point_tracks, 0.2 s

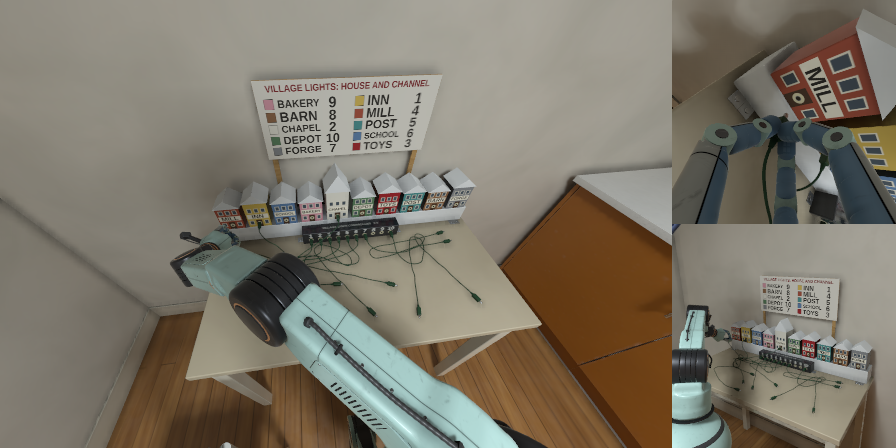R -383 40 796, -11 -26 96, 83 -56 -6, 1, tips 0 -12 146, 2 1 141, -9 8 146. Base. Camera 1503, 0 -70 -71
0: (213.7, 246.6, 0.681)
1: (225.0, 236.0, 0.797)
2: (229.8, 232.7, 0.796)
3: (0.000, -0.012, 0.146)
4: (0.002, 0.001, 0.141)
5: (-0.009, 0.008, 0.146)
base: (0.000, 0.000, 0.000)

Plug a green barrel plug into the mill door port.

0: (214.2, 246.6, 0.686)
1: (225.6, 235.5, 0.801)
2: (230.1, 232.5, 0.800)
3: (-0.001, 0.003, 0.138)
4: (-0.003, 0.000, 0.139)
5: (0.006, -0.010, 0.133)
